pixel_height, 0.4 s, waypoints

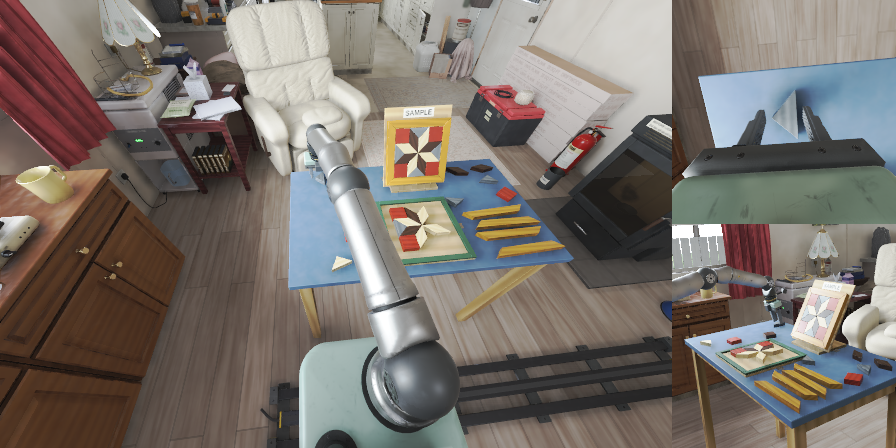R -72 659 799, -3 97 24, 99 0 11, 53. Base. Camera 689, 0 78 62, 100 0 0

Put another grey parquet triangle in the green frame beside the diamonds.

R318173034500501500480 B500500500
